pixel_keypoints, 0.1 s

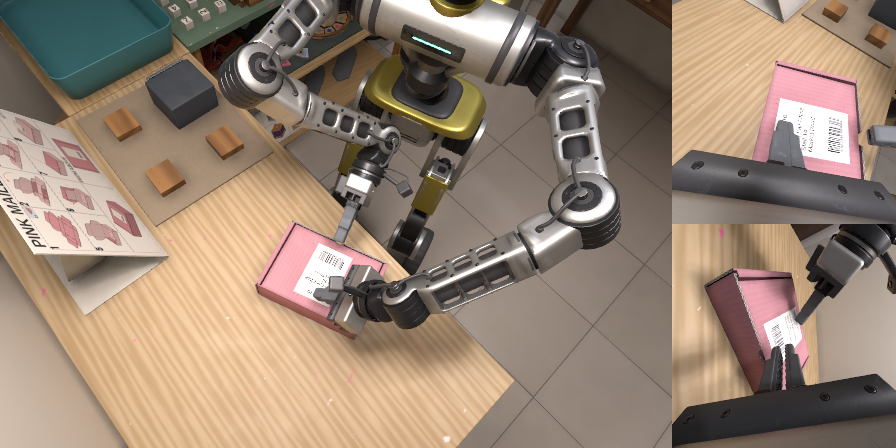R 10 24 902, -39 92 5, -16 -2 -99, 6. L -28 135 863, -66 5 75, 42 -80 42, 0. Base. Camera 920, 7 -43 -90

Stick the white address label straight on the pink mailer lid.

R517432476503518492499521486 L528612508486598507481611507 B500500500
